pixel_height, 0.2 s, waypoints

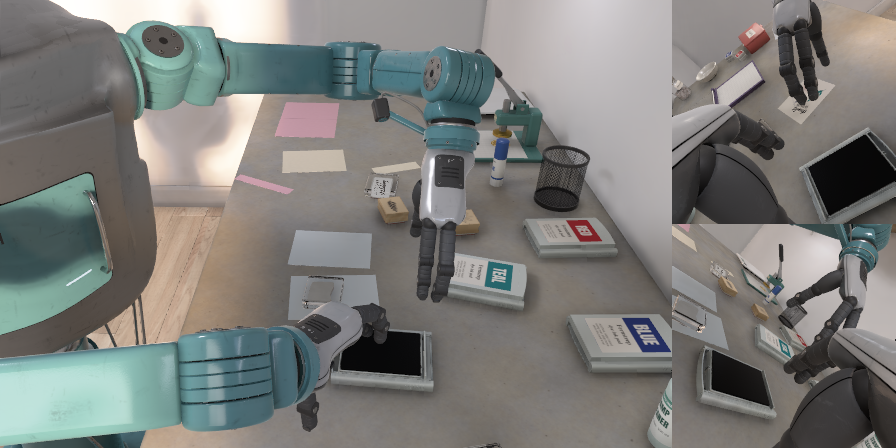R 5 476 446, 20 94 28, 56 -34 75, 96, tips 15 -12 123, 21 106 124, 4 106 125. L 107 436 599, -12 99 7, -1 -8 100, 96, tips 15 12 123, 21 -106 124, 4 -106 125. Camera 575, 0 54 84, 100 0 0

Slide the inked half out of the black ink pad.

R340372099t500500500 L425266130503505495500
